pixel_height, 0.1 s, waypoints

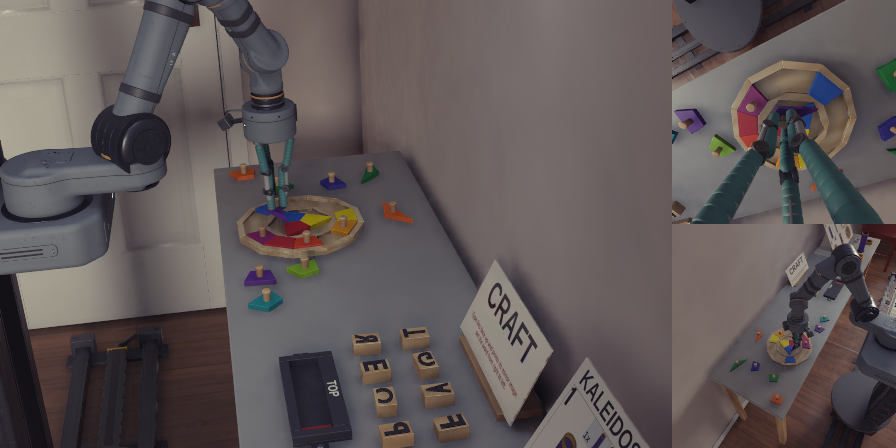R -153 803 1732, 0 100 0, -47 0 89, 14. Base. Camera 872, -2 44 90, 100 4 0

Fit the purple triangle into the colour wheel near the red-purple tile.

R276201066500501500487 B500500500
